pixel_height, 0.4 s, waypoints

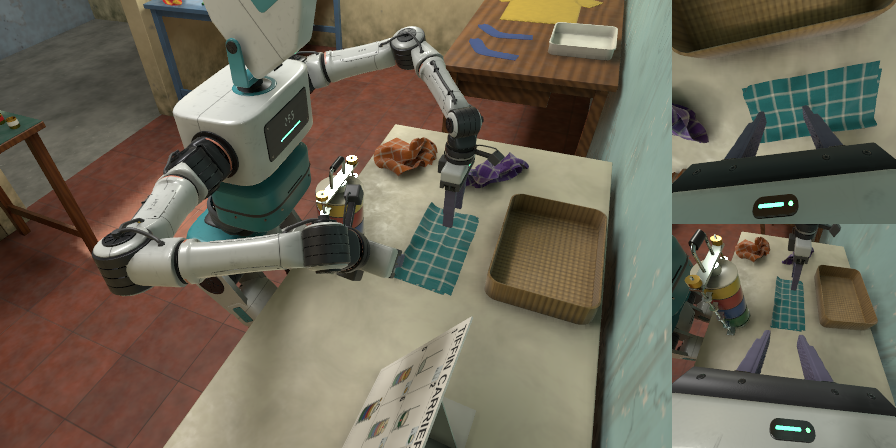R 50 626 611, 35 71 61, 87 0 -49, 50. L 248 788 907, 1 100 0, -47 0 -89, 69. Base. Camera 855, -4 66 75, 100 6 0

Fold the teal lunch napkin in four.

R383254228500500500500 L453199070501500500483 B500500500
